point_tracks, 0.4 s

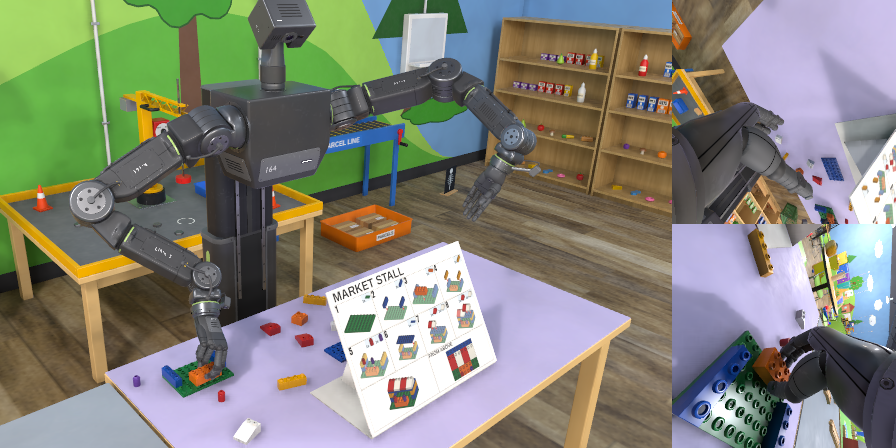R -286 321 1406, -34 94 8, 67 30 -68, 26, tips 13 20 104, 20 58 105, 5 59 105, -8 34 49, -16 29 50. L 360 -36 1628, -59 75 -30, 1 -37 -93, 81, tips 13 10 103, 18 -89 104, 3 -90 105, -11 -90 102, -24 -88 86. Base. Camera 865, 3 -93 -37
0: (222.7, 318.6, 1.396)
1: (199.4, 364.4, 1.422)
2: (210.5, 374.0, 1.390)
3: (0.013, 0.020, 0.104)
4: (0.020, 0.058, 0.105)
5: (0.005, 0.059, 0.105)
6: (-0.008, 0.034, 0.049)
7: (-0.016, 0.029, 0.050)
10: (500.5, 174.9, 1.664)
11: (480.7, 201.1, 1.581)
12: (472.0, 216.4, 1.675)
13: (0.013, 0.010, 0.103)
14: (0.018, -0.089, 0.104)
15: (0.003, -0.090, 0.105)
16: (-0.011, -0.090, 0.102)
17: (-0.024, -0.088, 0.086)
base: (0.000, 0.000, 0.000)

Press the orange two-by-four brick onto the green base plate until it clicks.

0: (222.8, 320.1, 1.398)
1: (201.2, 367.7, 1.416)
2: (208.4, 374.0, 1.394)
3: (0.015, 0.041, 0.098)
4: (0.019, 0.047, 0.102)
5: (0.005, 0.048, 0.102)
6: (-0.008, 0.034, 0.050)
7: (-0.015, 0.029, 0.051)
15: (0.003, -0.089, 0.105)
